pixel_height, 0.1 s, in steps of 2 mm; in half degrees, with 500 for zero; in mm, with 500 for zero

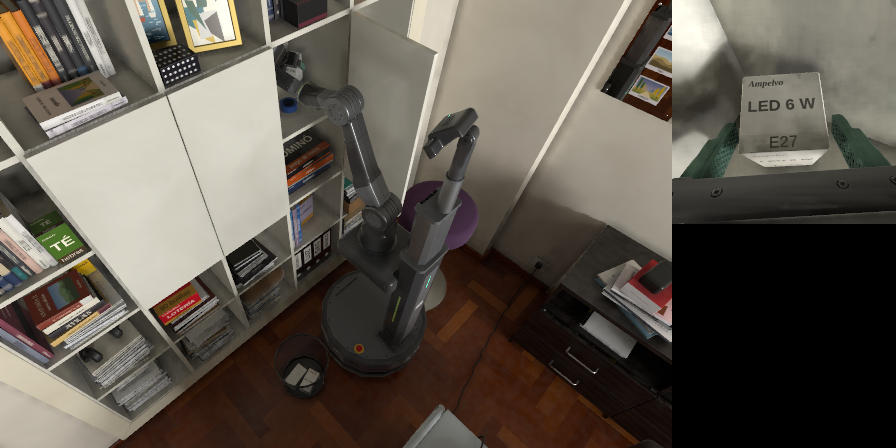R -161 922 1508, 23 70 67, 95 -1 -31, 90. Camera 2237, 2 79 61, 100 -2 0

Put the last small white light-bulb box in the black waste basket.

R291064656501504500500
